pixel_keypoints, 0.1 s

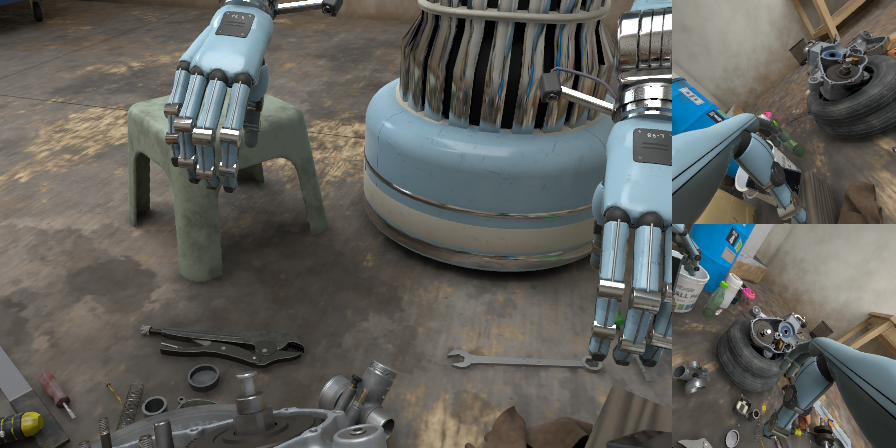R -108 -75 631, -7 84 53, -15 52 -84, 91, tips 16 34 128, 25 141 127, 6 142 127, -11 142 122, -27 144 107. L 241 64 517, 0 86 52, 30 -49 82, 108, tips 16 -23 126, 25 -155 127, 6 -155 127, -11 -156 122, -28 -156 103. Camera 581, 0 -86 -52

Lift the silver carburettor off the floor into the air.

R433258509420390493418448521t500509500i500488500m500488500r500488500l500489499 L803426500
